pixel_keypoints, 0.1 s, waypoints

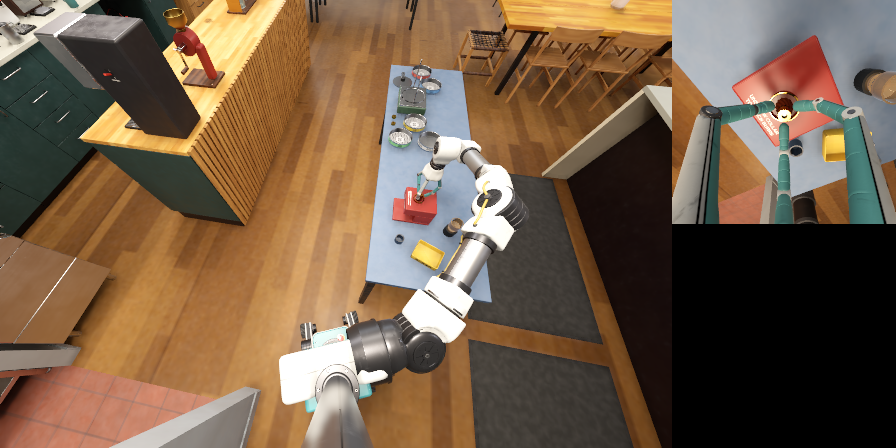R 407 -142 1108, 1 47 88, 35 83 -44, 31, tips 0 -22 199, 19 11 199, -19 11 200. Base. Camera 1086, -1 -46 -89

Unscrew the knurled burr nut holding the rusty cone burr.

R592431500583450498584460503t500500500i500500500m500500500 B500500500
